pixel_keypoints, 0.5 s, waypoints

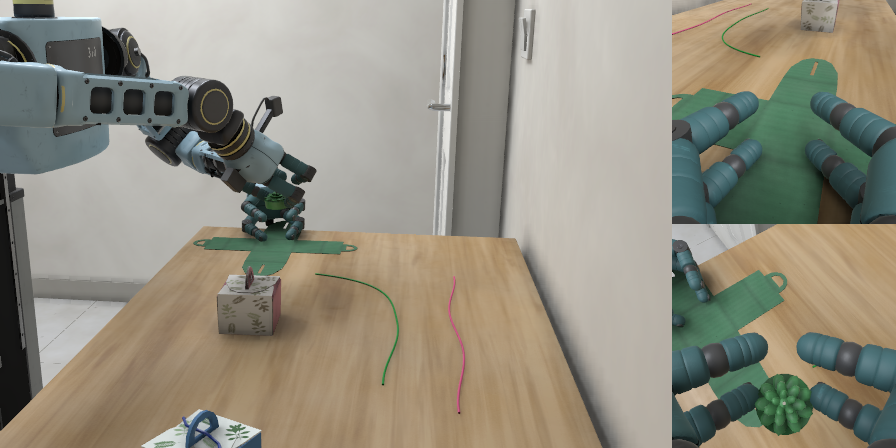R -68 -43 1123, 48 49 72, 75 18 -63, 14, tips 19 -16 107, 19 15 107, -19 23 109, -19 -23 109. L -102 2 1302, 19 46 -87, -98 5 -19, 32, tips 19 24 131, 19 -24 131, -19 -23 131, -19 23 131. Base. Camera 1237, 1 -96 -27

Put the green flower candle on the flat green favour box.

R407387500t500499500i500500500m500494496r500505496 L434439519430483522457482522i500500500m500501500r500507501 B500500500
